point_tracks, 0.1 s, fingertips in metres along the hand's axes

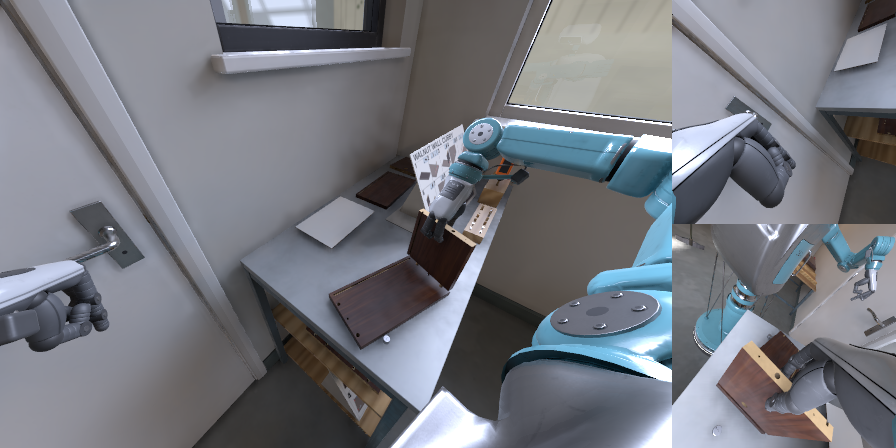R 248 29 535, 10 74 66, -81 45 -38, 10, tips 15 27 127, 21 53 122, 2 51 120. L -317 134 297, 0 78 63, 34 59 -73, 0, tips 21 -44 80, 18 -48 125, 6 -43 74. Base. Head -35 39. Camera 1301, 0 -78 -63
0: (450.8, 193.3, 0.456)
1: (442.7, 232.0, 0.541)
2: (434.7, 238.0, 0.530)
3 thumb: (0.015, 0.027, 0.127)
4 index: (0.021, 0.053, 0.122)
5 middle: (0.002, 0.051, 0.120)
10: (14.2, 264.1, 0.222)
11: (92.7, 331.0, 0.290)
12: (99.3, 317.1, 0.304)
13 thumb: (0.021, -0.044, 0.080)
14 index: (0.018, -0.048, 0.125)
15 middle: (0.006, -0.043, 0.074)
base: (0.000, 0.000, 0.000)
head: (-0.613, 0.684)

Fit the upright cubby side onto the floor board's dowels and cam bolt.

0: (450.8, 193.3, 0.456)
1: (442.7, 232.0, 0.541)
2: (434.6, 238.0, 0.530)
3 thumb: (0.015, 0.026, 0.127)
4 index: (0.021, 0.054, 0.122)
5 middle: (0.002, 0.052, 0.120)
10: (15.0, 263.4, 0.222)
11: (93.1, 330.4, 0.290)
12: (99.7, 316.6, 0.305)
13 thumb: (0.022, -0.044, 0.081)
14 index: (0.017, -0.048, 0.124)
15 middle: (0.006, -0.043, 0.075)
